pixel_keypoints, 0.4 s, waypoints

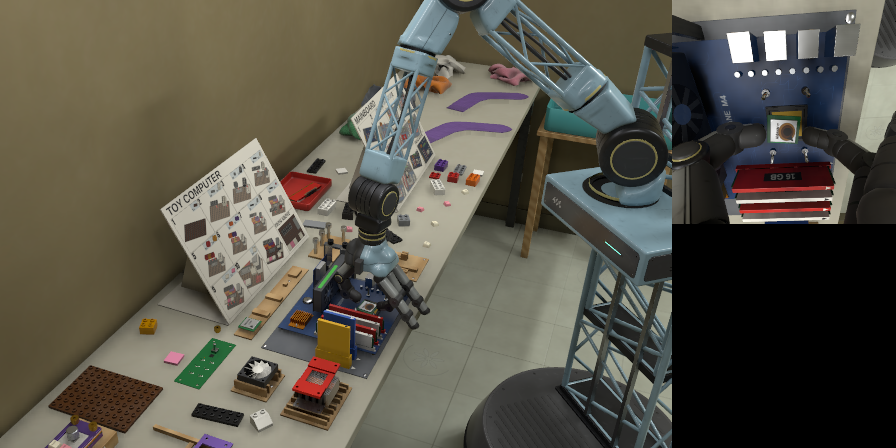R 75 184 1684, -2 86 50, 87 26 -41, 40, tips 0 -32 158, 30 125 157, 0 31 160, -30 125 157. Camera 1015, 1 -87 -50

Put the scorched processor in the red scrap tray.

R532556502518615503544628501t500500501i500500500m500500500r500500500
